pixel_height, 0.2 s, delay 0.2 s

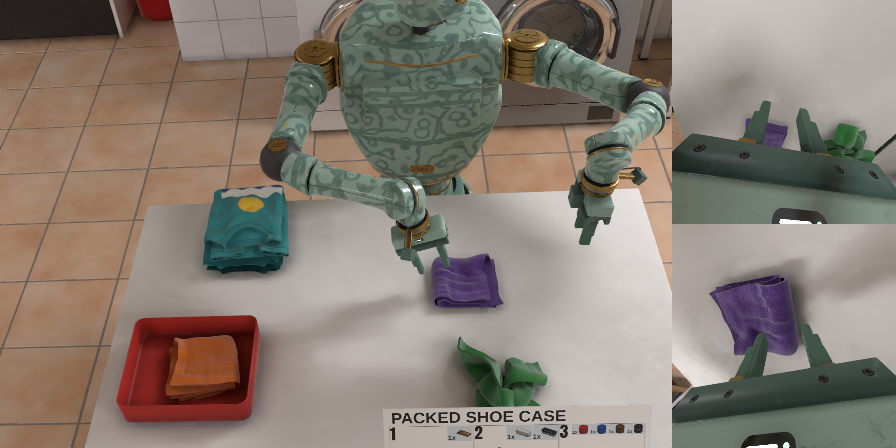R 103 1387 1252, 29 96 -1, -96 29 0, 46. L 403 1281 1227, -9 100 0, 0 0 -100, 37. Base. Camera 1455, -5 71 71, 100 8 0

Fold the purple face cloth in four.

R432275032501500498500 L582230174 B500500500
